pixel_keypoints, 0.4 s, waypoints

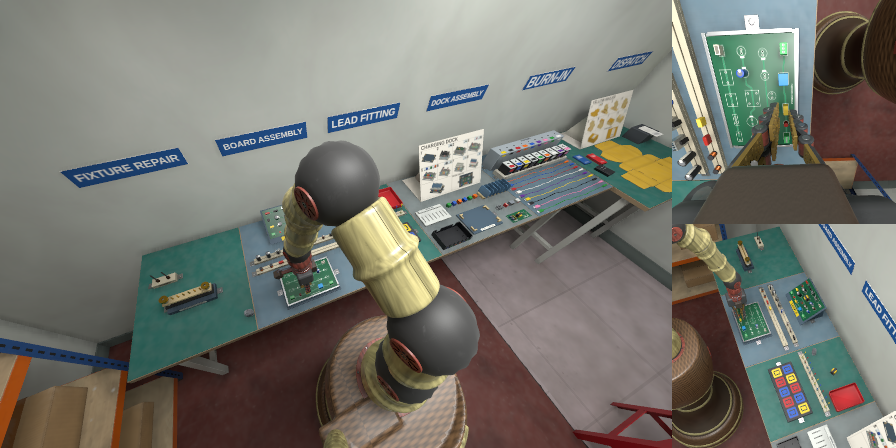R -114 243 900, 0 61 79, 38 73 -56, 15. Base. Camera 1741, 0 -61 -79

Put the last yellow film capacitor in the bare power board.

R449520593453536586455550580 B500500500
